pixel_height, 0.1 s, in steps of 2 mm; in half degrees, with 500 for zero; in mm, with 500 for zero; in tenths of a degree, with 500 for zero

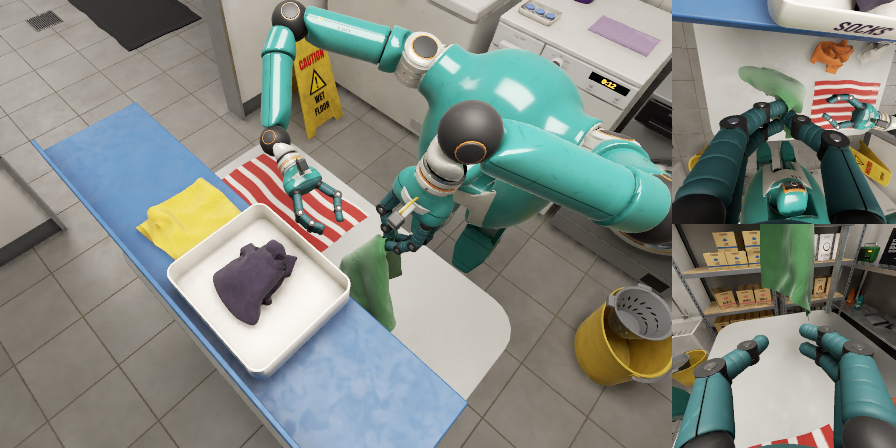R 2 775 518, 54 22 -81, -83 -1 -56, 34, tips 0 -26 146, 12 25 147, -12 25 147. L 104 568 352, -24 97 0, -69 -17 70, 0, tips 0 6 146, 12 -6 148, -12 -7 146. Base. Camera 1809, 2 83 55, 100 -2 0

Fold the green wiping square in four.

R328221518500500500501t500500500i500501500m500500500 L392236621501495500500t500483492i500515493m500510496 B500500500
